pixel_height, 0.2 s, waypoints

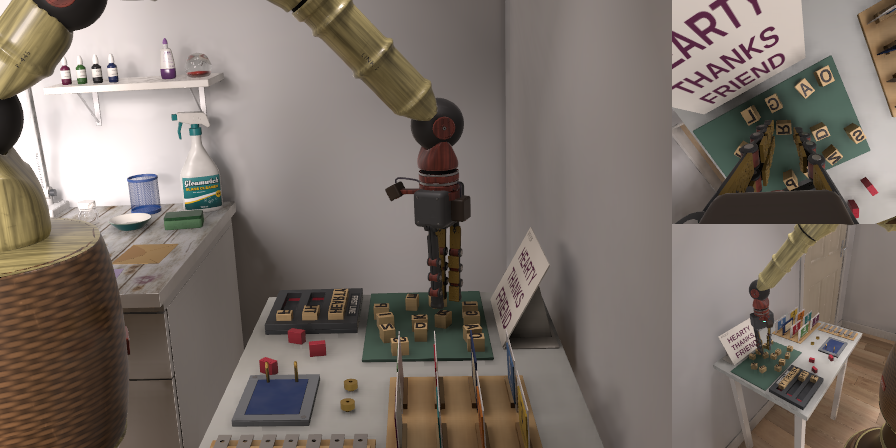R 146 485 1302, 0 100 0, -51 0 -86, 30. Base. Camera 550, -2 27 96, 100 6 0

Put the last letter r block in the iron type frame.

R442296057500500500500 B500500500
